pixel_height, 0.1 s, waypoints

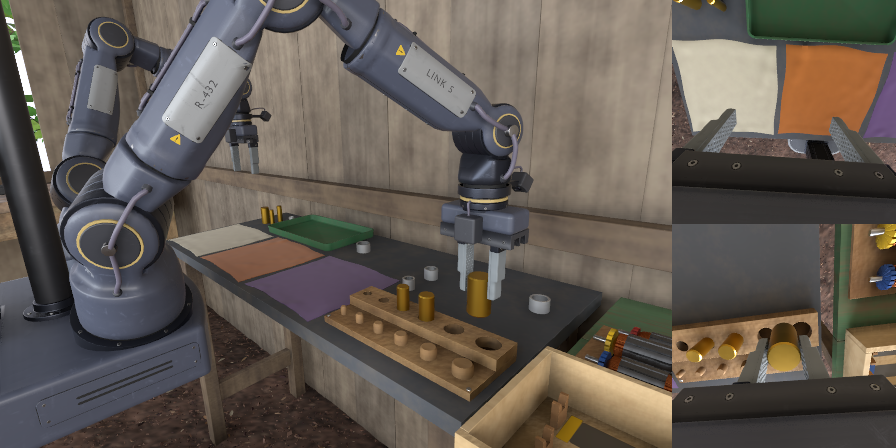R 198 251 537, 0 100 0, 61 0 -79, 35. L -271 125 1150, 0 100 0, 62 0 -79, 110. Base. Camera 359, -2 26 97, 100 6 0

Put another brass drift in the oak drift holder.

R488298097500500500493 L245167233500500500500
